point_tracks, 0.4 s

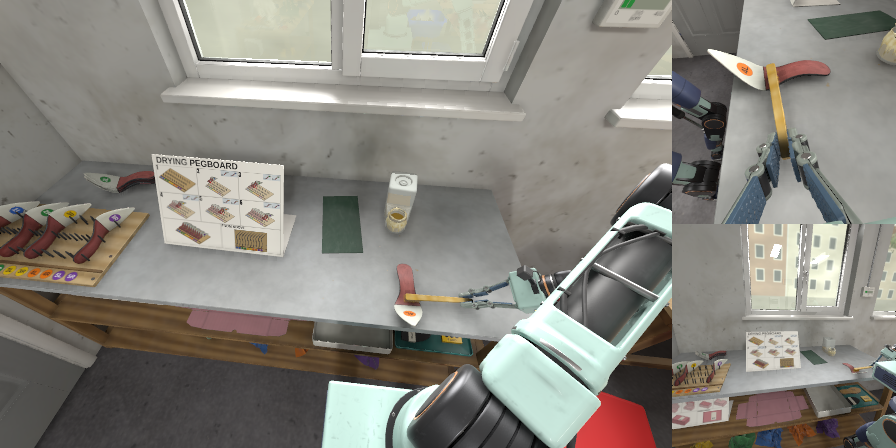R 375 216 780, -72 32 62, 6 -86 51, 13. Base. Head 6 49. Camera 762, 0 -66 -75
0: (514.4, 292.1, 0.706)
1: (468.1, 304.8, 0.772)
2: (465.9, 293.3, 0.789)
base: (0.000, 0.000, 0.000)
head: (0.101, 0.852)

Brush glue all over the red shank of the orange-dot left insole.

0: (522.9, 293.1, 0.706)
1: (475.9, 305.2, 0.773)
2: (473.8, 295.0, 0.788)
head: (0.098, 0.850)
